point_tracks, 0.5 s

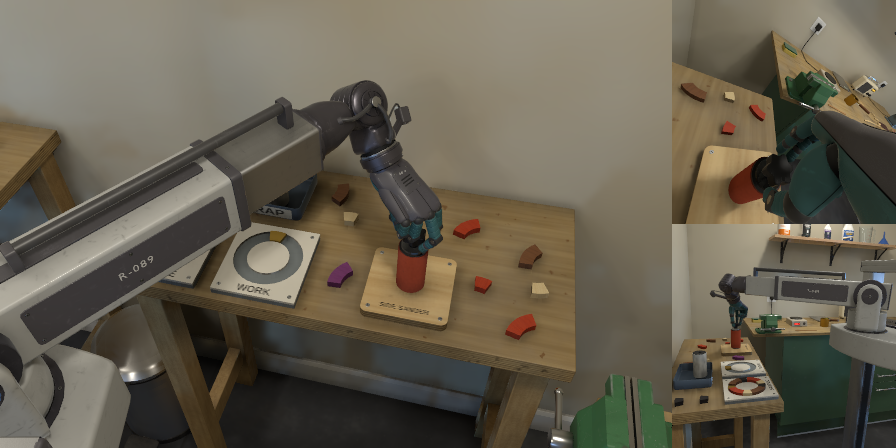R 126 16 1010, 2 69 72, 70 50 -51, 43, tips 15 18 122, 24 77 123, 6 75 122, -8 29 73, -17 30 63. Base. Camera 883, -2 -70 -71
0: (418.4, 177.4, 0.924)
1: (398.5, 223.2, 1.026)
2: (428.3, 243.1, 0.994)
3: (0.015, 0.018, 0.122)
4: (0.024, 0.077, 0.123)
5: (0.006, 0.075, 0.122)
6: (-0.008, 0.029, 0.073)
7: (-0.017, 0.030, 0.063)
base: (0.000, 0.000, 0.000)

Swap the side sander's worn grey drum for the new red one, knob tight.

0: (420.4, 176.9, 0.924)
1: (394.9, 233.7, 1.009)
2: (433.4, 231.7, 1.011)
3: (0.015, 0.019, 0.122)
4: (0.024, 0.076, 0.123)
5: (0.006, 0.076, 0.123)
6: (-0.009, 0.031, 0.078)
7: (-0.018, 0.032, 0.070)
